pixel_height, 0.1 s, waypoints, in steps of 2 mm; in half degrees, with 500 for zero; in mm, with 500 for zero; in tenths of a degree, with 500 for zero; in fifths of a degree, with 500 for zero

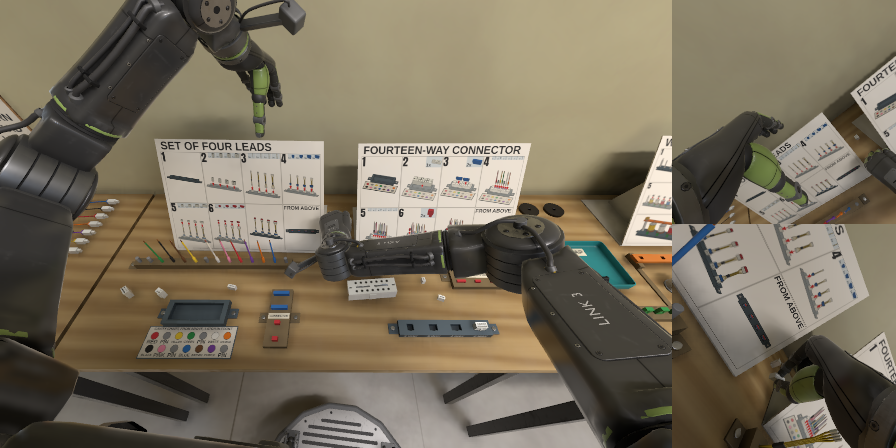R 7 568 456, 28 86 42, -31 -34 89, 0, tips 15 38 125, 16 56 126, 7 45 64, -10 42 57, -22 41 52. L -128 248 493, 0 100 0, -10 0 -99, 96, tips 15 12 123, 21 -106 124, 4 -106 125, -13 -107 122, -28 -104 102. Base. Head 6 49. Camera 1428, 0 75 66, 100 0 0

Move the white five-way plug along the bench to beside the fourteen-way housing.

R334231453493501502500t501510496i502490496m500500500r500500500l501500500 L268113590500500500500
